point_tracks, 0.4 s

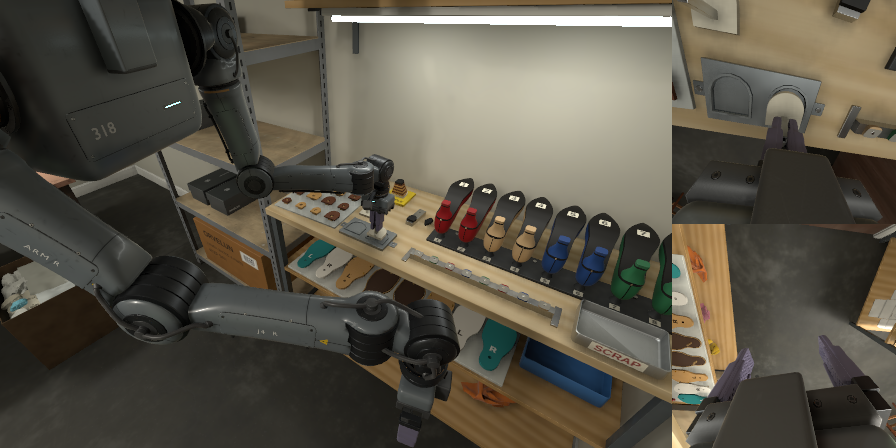R 132 314 552, 4 81 59, -36 56 -75, 94. L 134 5 1060, 4 81 59, 79 33 -51, 9. Base. Camera 699, -4 -81 -59
0: (419.8, 367.1, 0.482)
1: (417.3, 374.8, 0.595)
2: (405.0, 440.2, 0.510)
10: (377.0, 193.4, 0.989)
11: (379.5, 226.1, 1.053)
12: (371.8, 223.1, 1.068)
base: (0.000, 0.000, 0.000)

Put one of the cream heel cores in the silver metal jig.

0: (419.9, 367.0, 0.482)
1: (417.4, 374.8, 0.595)
2: (405.1, 440.1, 0.510)
10: (377.7, 194.5, 0.992)
11: (378.9, 226.6, 1.057)
12: (373.7, 224.6, 1.067)
